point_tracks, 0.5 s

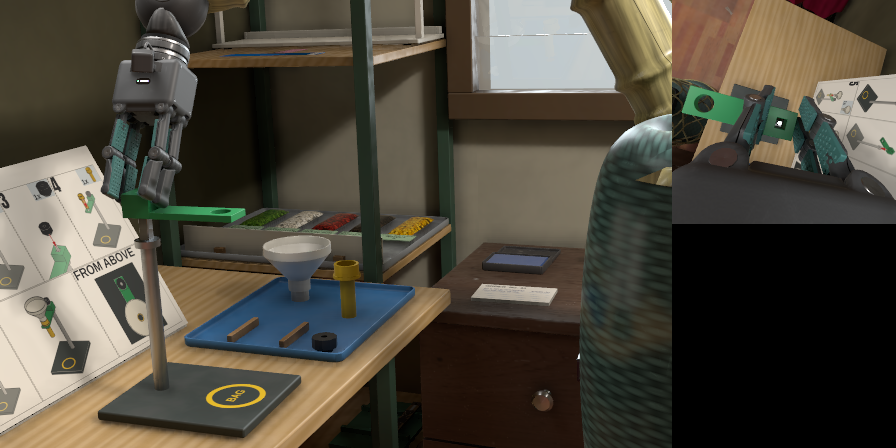R -228 -43 1170, -13 96 -25, -93 -4 36, 35. Camera 487, -5 -97 -24
0: (154.7, 88.0, 1.200)
1: (156.8, 185.7, 1.160)
2: (115.5, 184.5, 1.180)

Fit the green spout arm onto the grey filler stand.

0: (156.1, 99.2, 1.203)
1: (145.2, 196.6, 1.170)
2: (130.0, 196.1, 1.177)
